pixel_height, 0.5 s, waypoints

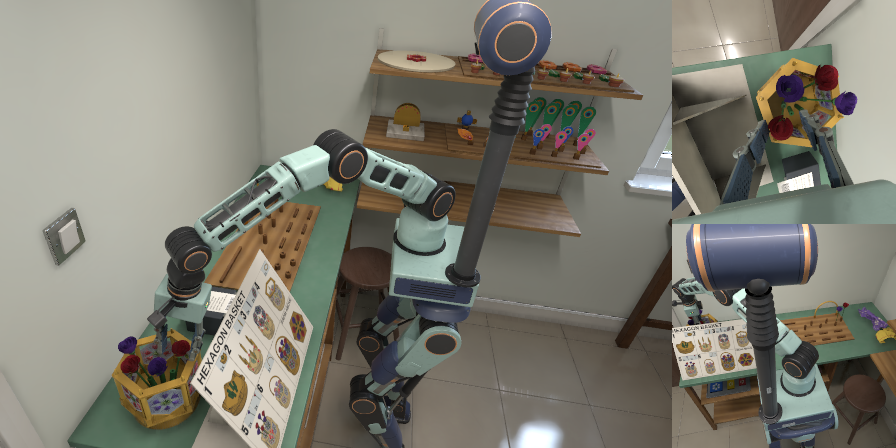R -304 775 646, -21 98 1, -98 -21 7, 56. Base. Camera 970, 3 55 83, 100 -6 0

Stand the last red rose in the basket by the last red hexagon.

R176309237500500499500 B500500500
